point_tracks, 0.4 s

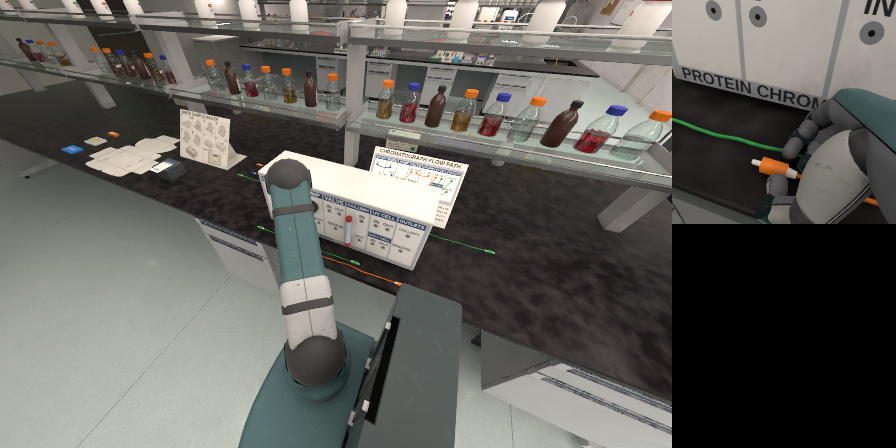R -192 92 1011, -54 37 76, 43 -65 62, 9, tips 18 30 106, 18 64 107, 6 43 74. Base. Head -66 46. Camera 1595, 0 -70 -72
0: (304.1, 234.8, 0.920)
1: (290.8, 245.7, 1.002)
2: (294.3, 241.2, 1.020)
3: (0.018, 0.030, 0.106)
4: (0.018, 0.064, 0.107)
5: (0.006, 0.043, 0.074)
base: (0.000, 0.000, 0.000)
head: (-1.149, 0.798)

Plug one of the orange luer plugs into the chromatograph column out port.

0: (304.0, 235.8, 0.923)
1: (290.8, 246.5, 1.006)
2: (294.0, 242.4, 1.022)
3: (0.018, 0.033, 0.107)
4: (0.017, 0.065, 0.108)
5: (0.006, 0.044, 0.074)
head: (-1.147, 0.798)
